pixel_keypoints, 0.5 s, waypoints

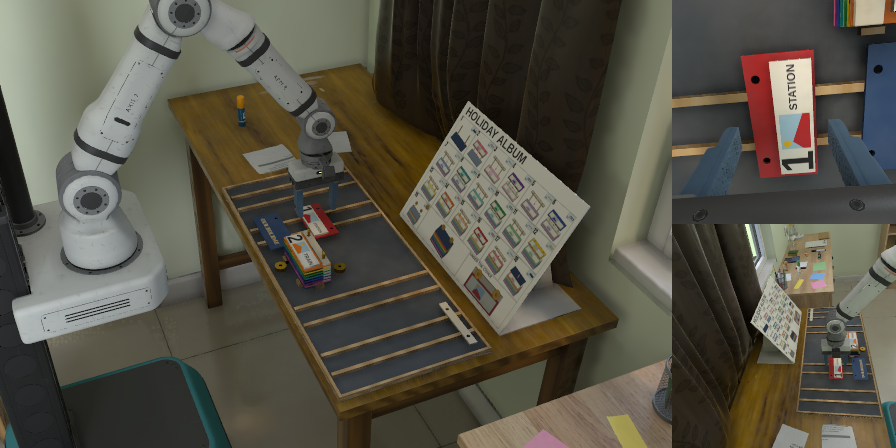R -44 -37 1801, -1 80 60, -92 23 -32, 67. Camera 1112, 1 -80 -60

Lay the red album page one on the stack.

R479421510
